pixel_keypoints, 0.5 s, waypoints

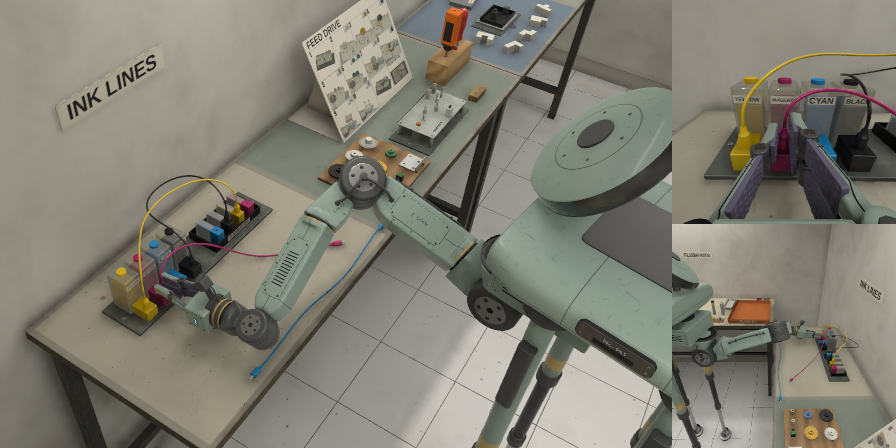R -358 133 1452, -84 -30 45, 53 -58 61, 11. Base. Camera 1192, 6 -71 -70

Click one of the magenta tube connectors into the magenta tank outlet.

R380624494330604492343585497 B500500500
